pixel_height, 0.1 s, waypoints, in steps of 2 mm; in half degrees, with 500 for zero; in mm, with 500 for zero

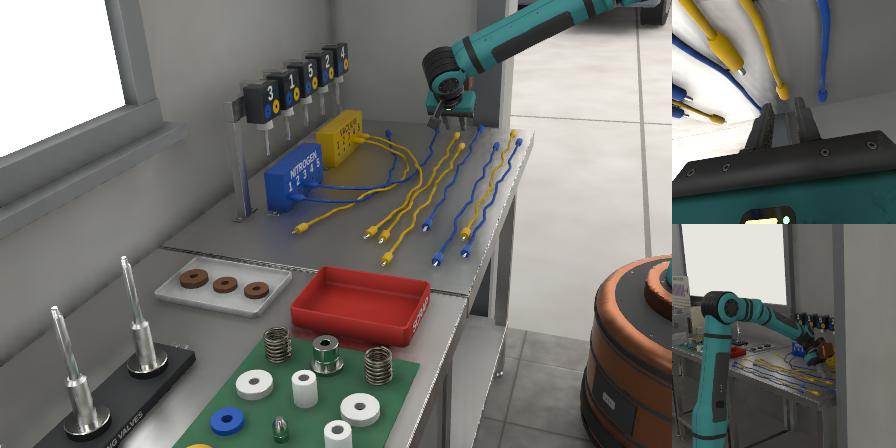R 277 507 1581, 24 76 60, -93 0 38, 27. Camera 1349, -2 44 90, 100 6 0

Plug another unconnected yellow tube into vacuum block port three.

R455133408500500500500
